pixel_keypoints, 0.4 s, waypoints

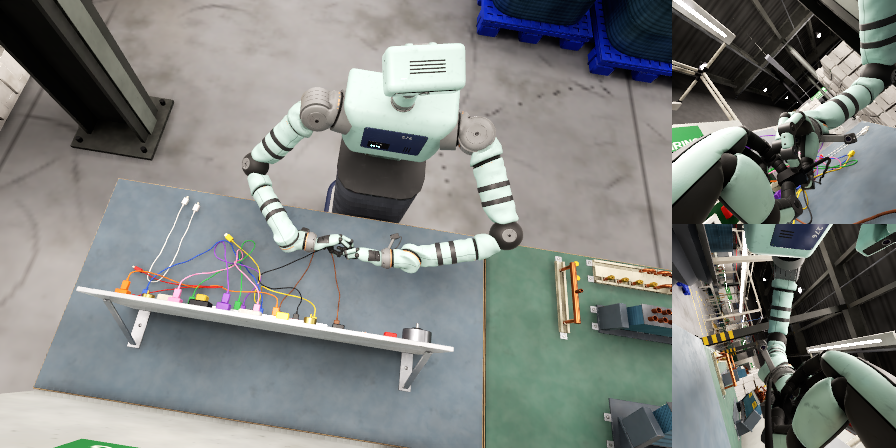R 42 93 1204, 71 58 41, 69 -46 -55, 6, tips 15 25 91, 15 52 91, 5 36 58. L 34 102 1198, -75 14 64, 66 19 73, 2, tips 13 -29 91, 15 -49 92, 5 -37 53. Base. Camera 1290, 6 -35 -93

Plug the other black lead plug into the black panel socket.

R485510500510543498514540502t502520488i504481487m500500497 L540540500512546503506545497t500501500i500499500m500500500 B500500500
